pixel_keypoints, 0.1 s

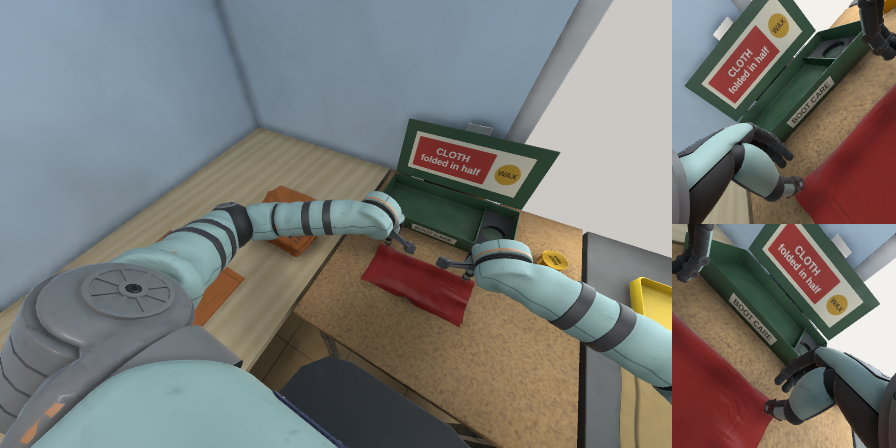R 307 110 566, 5 64 77, 53 -67 52, 21, tips 13 23 105, 18 56 106, 3 56 105. L 146 36 636, 5 64 77, -52 67 -52, 22, tips 13 -22 104, 18 -57 105, 4 -56 105. Base. Camera 583, -7 -62 -78

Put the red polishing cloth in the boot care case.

R648534535624588527629564533t500500500i500500500m500501501 L559485525549539520556519525t500500500i500500500m500500500 B500500500
